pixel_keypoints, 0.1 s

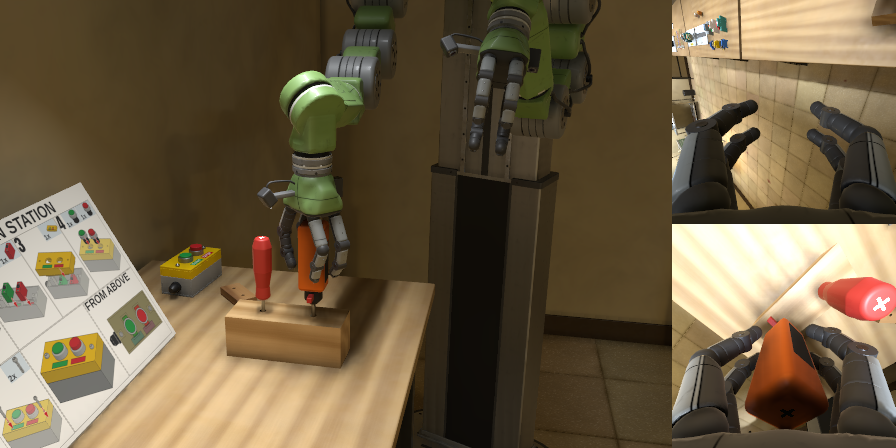R -37 64 1159, -1 95 32, -58 -27 77, 48, tips 18 -32 146, 18 32 146, -18 32 146, -18 -32 147. L 208 -125 994, -23 91 -33, 10 36 93, 58, tips 18 37 147, 18 -37 147, -18 -37 147, -18 37 147. Base. Camera 579, 0 -95 -31

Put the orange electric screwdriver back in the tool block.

R476449500487568502465550498t500500500i500499500m500499500r500500500 L666248500650381502655337498t500500500i500499500m500500500r500501500 B500500500
